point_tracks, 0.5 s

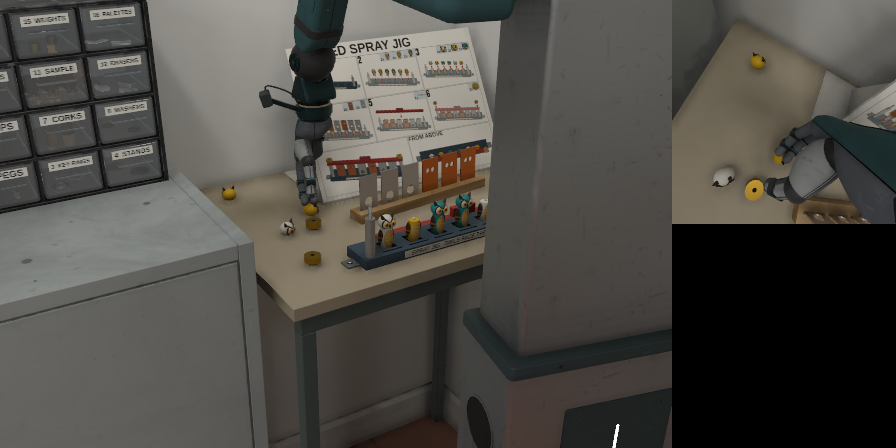R -47 -53 1325, 9 98 -20, -9 21 97, 33, tips 15 22 124, 24 70 125, 6 70 125. Base. Camera 551, -2 -91 -42
0: (303.4, 129.8, 1.349)
1: (309.7, 189.8, 1.299)
2: (308.0, 197.1, 1.351)
3: (0.015, 0.022, 0.124)
4: (0.024, 0.070, 0.125)
5: (0.006, 0.070, 0.125)
base: (0.000, 0.000, 0.000)

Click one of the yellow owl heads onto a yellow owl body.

0: (330.1, 133.1, 1.335)
1: (292.3, 188.1, 1.308)
2: (312.1, 198.8, 1.351)
3: (0.015, 0.023, 0.124)
4: (0.024, 0.075, 0.126)
5: (0.007, 0.075, 0.126)
